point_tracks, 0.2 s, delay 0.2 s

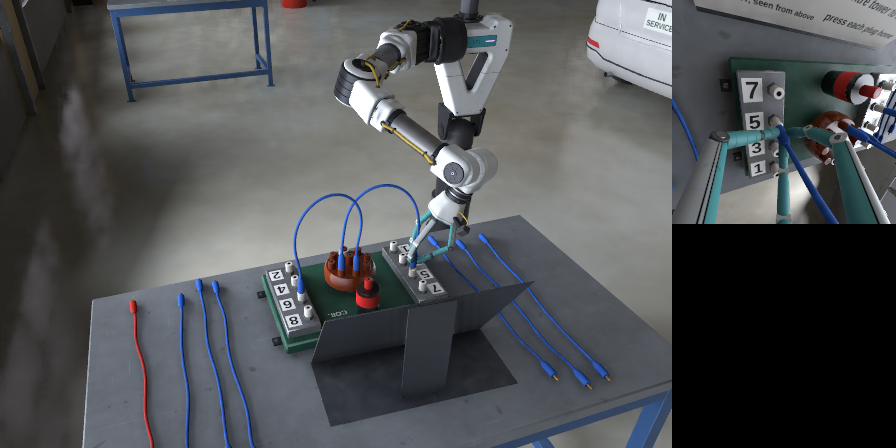R 197 85 1380, -39 73 56, -90 -43 -6, 12, tips 0 -14 198, 9 5 199, -11 5 199. Base. Camera 935, -1 -84 -54
0: (436.9, 221.8, 1.313)
1: (418.9, 259.3, 1.381)
2: (407.8, 253.9, 1.379)
3: (0.000, -0.014, 0.198)
4: (0.009, 0.005, 0.199)
5: (-0.011, 0.005, 0.199)
base: (0.000, 0.000, 0.000)

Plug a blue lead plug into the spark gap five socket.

0: (433.3, 221.4, 1.312)
1: (420.4, 260.4, 1.382)
2: (404.5, 253.7, 1.381)
3: (0.000, 0.006, 0.190)
4: (-0.021, -0.012, 0.182)
5: (0.020, -0.012, 0.183)
